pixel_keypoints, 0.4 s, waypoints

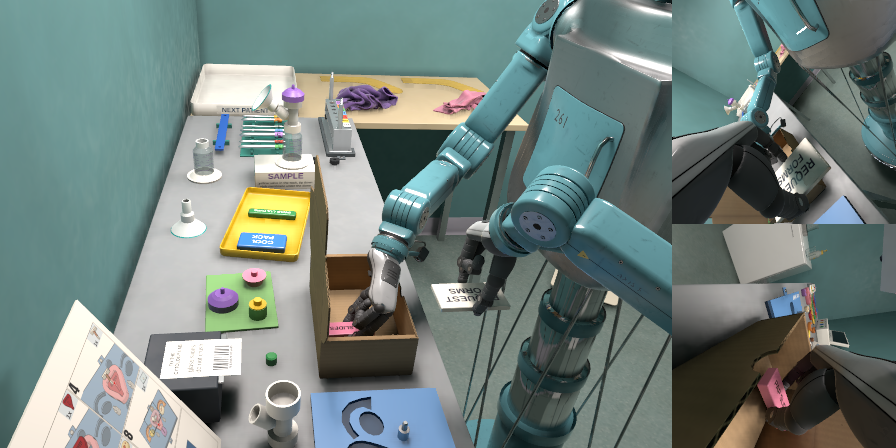R 27 178 946, -61 71 35, 11 51 -85, 15, tips 15 26 124, 15 68 125, 6 45 64. L 191 93 779, -23 84 49, 12 52 -85, 34, tips 15 -12 125, 16 -79 126, 6 -44 66. Base. Camera 684, 6 -85 -52

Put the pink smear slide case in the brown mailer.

R558601515512664507514676521t501511498i501490498m500500500 L664489500638610508628584492t500494500i500505499m500500501 B500499500
